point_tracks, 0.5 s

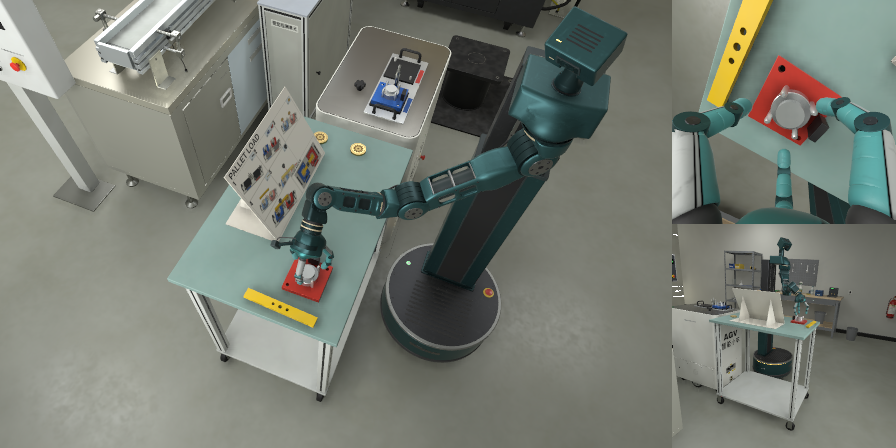R -86 126 1335, -9 65 75, 32 -69 64, 85, tips 0 -51 152, 44 25 152, -44 26 152. Base. Camera 2128, 5 -55 -83
0: (307.8, 240.5, 1.245)
1: (299.0, 279.8, 1.301)
2: (312.1, 252.8, 1.369)
3: (0.000, -0.051, 0.152)
4: (0.044, 0.025, 0.152)
5: (-0.044, 0.026, 0.152)
base: (0.000, 0.000, 0.000)

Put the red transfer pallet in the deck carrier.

0: (308.3, 247.7, 1.282)
1: (300.9, 282.8, 1.345)
2: (311.4, 261.4, 1.399)
3: (0.000, -0.045, 0.152)
4: (0.037, 0.021, 0.152)
5: (-0.037, 0.021, 0.152)
